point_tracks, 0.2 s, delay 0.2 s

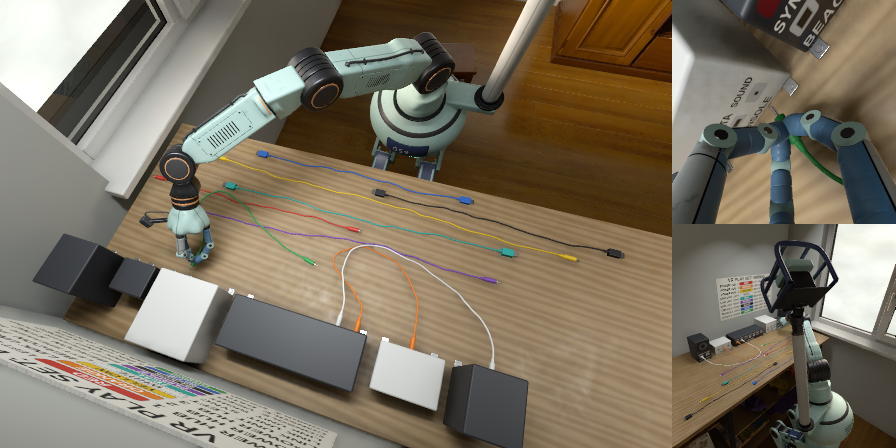R -362 88 886, -7 88 46, 20 -44 87, 0, tips 0 -3 141, 9 3 144, -9 2 144. Base. Camera 1649, -6 -41 -91
0: (186.7, 215.4, 0.830)
1: (190.3, 259.7, 0.877)
2: (194.7, 255.5, 0.894)
3: (0.000, -0.003, 0.141)
4: (0.009, 0.003, 0.144)
5: (-0.009, 0.002, 0.144)
base: (0.000, 0.000, 0.000)

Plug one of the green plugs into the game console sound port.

0: (186.0, 217.3, 0.830)
1: (186.3, 264.6, 0.863)
2: (196.1, 255.6, 0.903)
3: (0.000, 0.013, 0.130)
4: (-0.020, -0.012, 0.118)
5: (0.021, -0.012, 0.118)
